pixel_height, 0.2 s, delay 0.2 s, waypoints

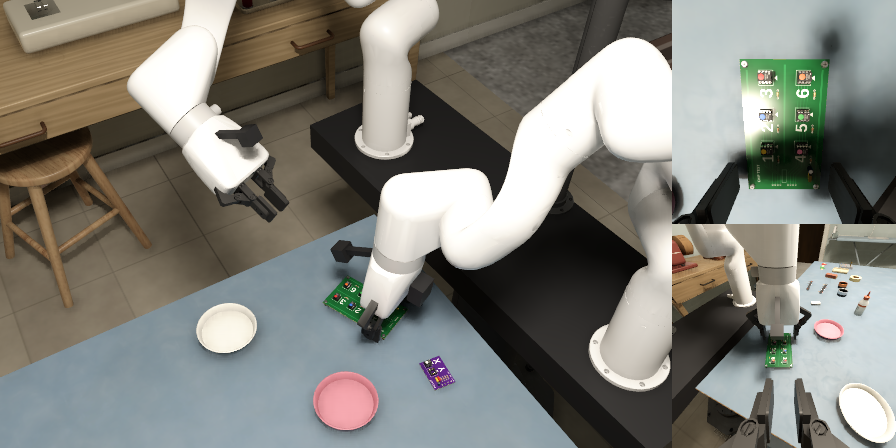R -108 789 788, 70 50 -51, -59 0 -81, 21. L 78 916 669, -6 100 4, 58 0 81, 84. Camera 941, 0 73 68, 100 0 0

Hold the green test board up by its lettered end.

L386313020500500500500
